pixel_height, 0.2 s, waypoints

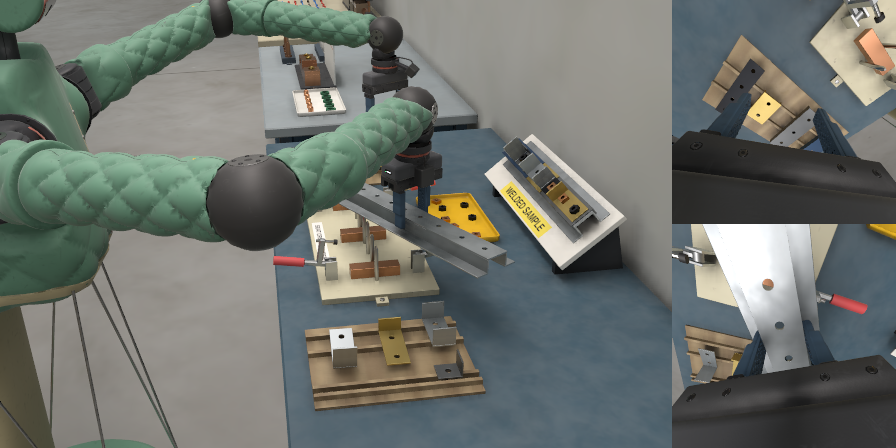R 121 594 1265, 0 100 -1, 82 1 58, 46. L 105 564 1805, 0 100 0, -82 0 -57, 81. Base. Camera 748, -2 43 90, 100 4 0

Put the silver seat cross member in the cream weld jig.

R396203158501511500490 L381122160500513499495 B500500500
